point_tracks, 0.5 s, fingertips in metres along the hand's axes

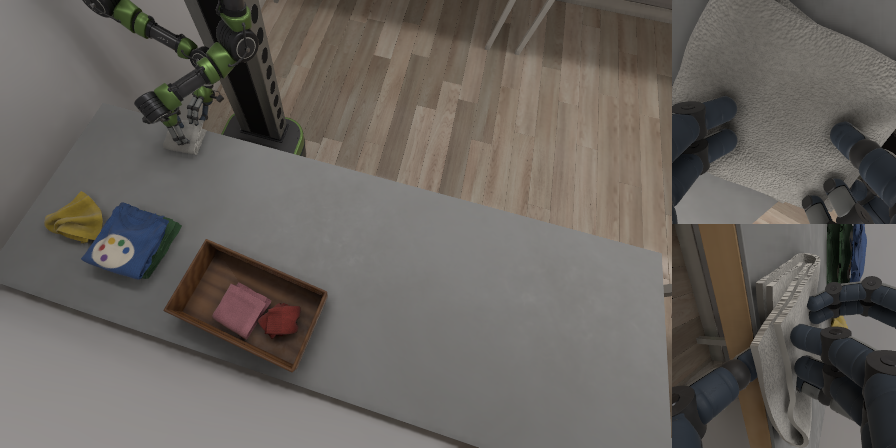R -555 -404 1242, -27 96 -2, -8 -5 -100, 12, tips 0 -16 145, 12 13 147, -12 14 146. L -595 -352 1212, 0 34 94, -30 -90 32, 60, tips 0 39 146, 12 -38 147, -12 -38 147. Base. Camera 1835, 1 -34 -94
0: (203.5, 92.4, 1.245)
1: (197.2, 122.7, 1.258)
2: (192.9, 119.7, 1.226)
3 thumb: (0.000, -0.016, 0.145)
4 index: (0.012, 0.013, 0.147)
5 middle: (-0.012, 0.014, 0.146)
10: (165.5, 111.3, 1.099)
11: (179.8, 123.8, 1.225)
12: (182.8, 140.5, 1.199)
13 thumb: (0.000, 0.039, 0.146)
14 index: (0.012, -0.038, 0.147)
15 middle: (-0.012, -0.038, 0.147)
base: (0.000, 0.000, 0.000)

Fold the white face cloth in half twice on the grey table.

0: (203.4, 92.0, 1.243)
1: (196.2, 121.7, 1.250)
2: (193.6, 119.8, 1.230)
3 thumb: (0.000, -0.008, 0.145)
4 index: (0.012, 0.002, 0.147)
5 middle: (-0.012, 0.003, 0.147)
10: (165.6, 111.5, 1.100)
11: (179.9, 124.0, 1.226)
12: (183.0, 140.7, 1.200)
13 thumb: (0.000, 0.039, 0.145)
14 index: (0.012, -0.038, 0.146)
